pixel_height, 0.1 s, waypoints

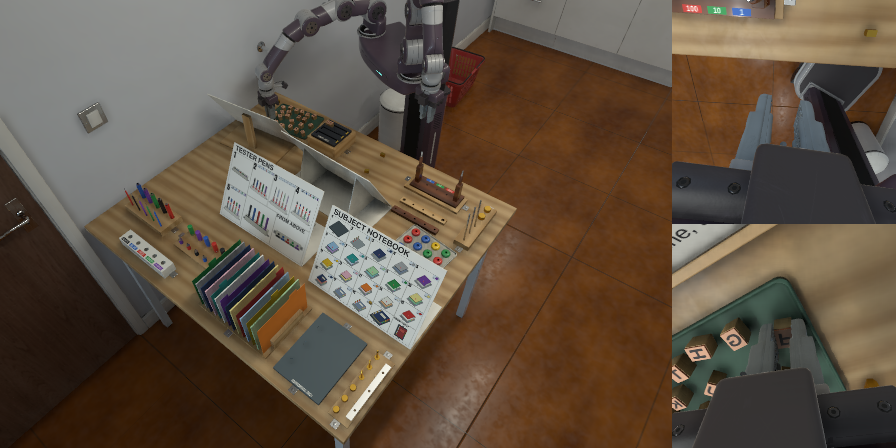R -343 1391 1809, 0 100 -1, -66 0 75, 15. L 306 1151 1466, 1 100 0, -70 1 72, 23. Base. Camera 1420, -2 77 64, 100 3 0

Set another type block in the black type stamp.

R271107069500500500494 L426116269 B500500500
